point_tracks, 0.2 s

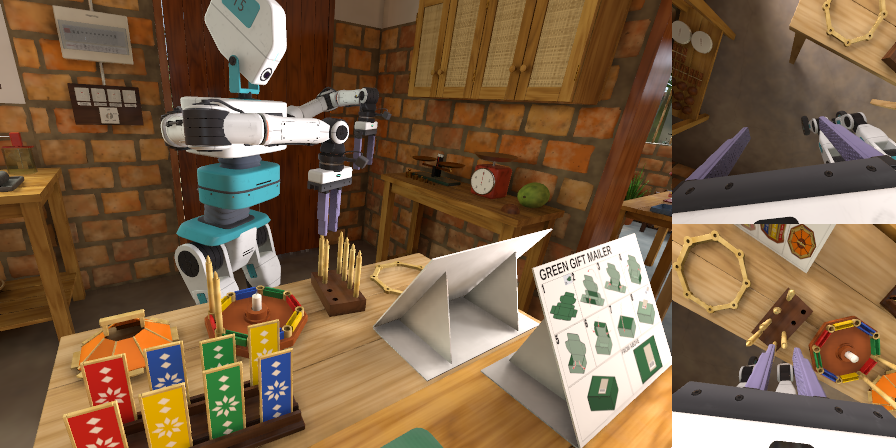R -22 12 913, -6 94 35, -60 24 -76, 34. L 111 -245 1358, -6 94 35, -44 29 -85, 128. Base. Camera 538, 6 -94 -35
0: (329.3, 184.8, 0.871)
1: (332.8, 225.1, 0.933)
2: (320.6, 230.0, 0.892)
10: (364.7, 132.5, 1.316)
11: (355.1, 165.5, 1.295)
12: (368.5, 160.5, 1.421)
base: (0.000, 0.000, 0.000)

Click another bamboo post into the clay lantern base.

0: (329.1, 188.9, 0.875)
1: (332.6, 228.7, 0.937)
2: (320.4, 233.8, 0.896)
